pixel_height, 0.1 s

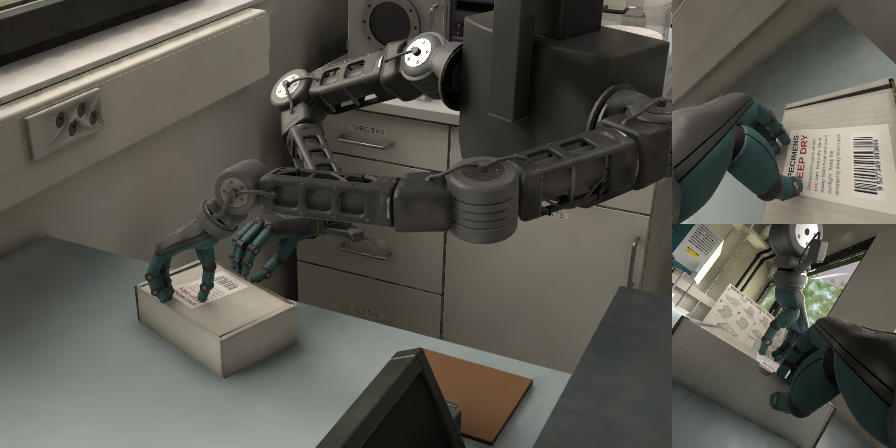R -150 795 1458, -53 66 -53, -48 -75 -45, 17, tips 15 31 124, 19 64 125, 4 61 124, -12 63 121. L -247 774 1361, -4 100 -7, 97 2 -24, 40, tips 16 -19 124, 22 -77 126, 4 -72 125, -12 -73 122. Base. Camera 859, 0 43 90, 100 1 0

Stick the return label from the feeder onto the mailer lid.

R252273057506503497483t500500501i501472488m500502501r500500500 L189294077500502497478t499498500i499532490m500500500 B500500500
